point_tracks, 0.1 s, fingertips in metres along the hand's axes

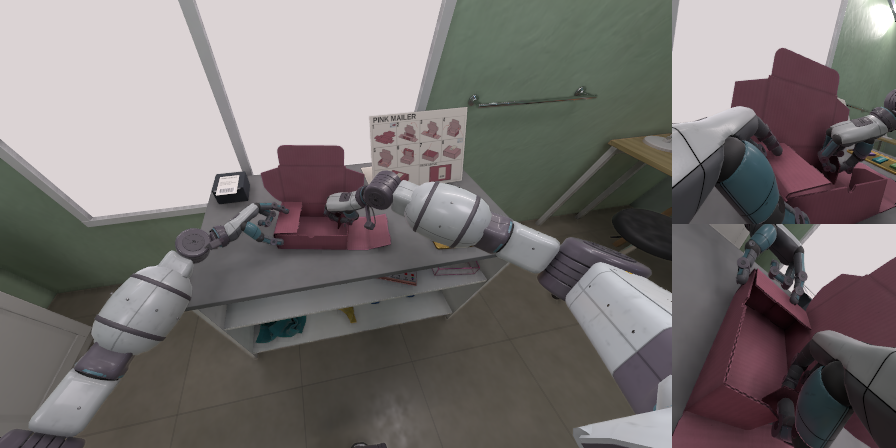R 12 -15 822, -1 44 90, -93 -33 16, 0, tips 25 43 132, 30 62 134, 8 57 75. L -183 6 744, 81 26 52, -10 94 -31, 59, tips 25 -4 153, 22 -112 155, 8 -55 83. Base. Head -8 49. Camera 636, 0 -66 -75
0: (339.0, 201.5, 0.715)
1: (340.8, 219.8, 0.821)
2: (335.7, 218.0, 0.824)
3 thumb: (0.025, 0.043, 0.132)
4 index: (0.030, 0.062, 0.134)
5 middle: (0.008, 0.057, 0.075)
10: (243.0, 214.6, 0.682)
11: (277.8, 236.2, 0.732)
12: (282.1, 213.7, 0.757)
13 thumb: (0.025, -0.004, 0.153)
14 index: (0.022, -0.112, 0.155)
15 middle: (0.008, -0.055, 0.083)
base: (0.000, 0.000, 0.000)
head: (-0.138, 0.851)

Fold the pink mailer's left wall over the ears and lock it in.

0: (339.2, 207.2, 0.733)
1: (340.7, 224.5, 0.839)
2: (335.8, 222.7, 0.842)
3 thumb: (0.026, 0.058, 0.126)
4 index: (0.030, 0.052, 0.127)
5 middle: (0.009, 0.055, 0.079)
10: (248.3, 213.4, 0.690)
11: (279.7, 237.4, 0.744)
12: (285.1, 216.2, 0.772)
13 thumb: (0.022, -0.005, 0.153)
14 index: (0.021, -0.112, 0.155)
15 middle: (0.008, -0.054, 0.087)
